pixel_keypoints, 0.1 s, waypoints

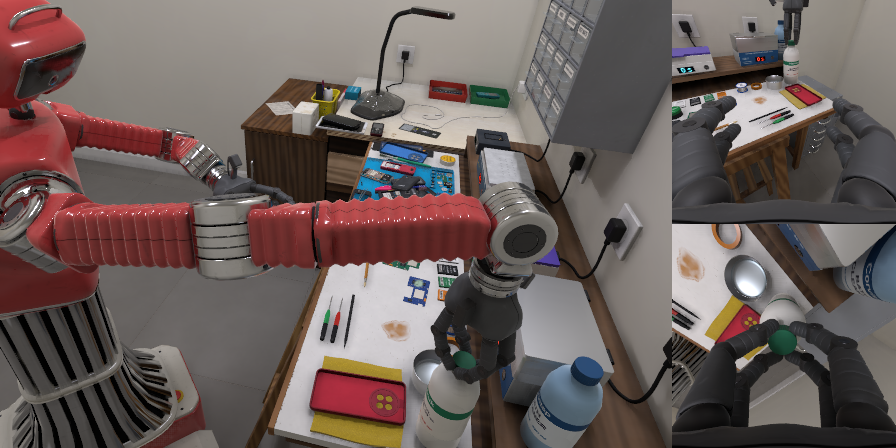R 181 195 611, -7 83 55, 59 48 -65, 10, tips 22 -12 146, 18 14 146, -18 8 145, -18 -9 145. L -138 0 884, 71 59 -39, -67 39 -63, 108, tips 19 62 147, 18 -62 147, -18 -62 147, -18 62 147. Camera 1446, 6 -81 -58

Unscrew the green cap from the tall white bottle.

R647614505616694506635719502t499500500i500500499m500500499r500500499 L397450500405519498456481502t500500500i500500500m500500500r500501500
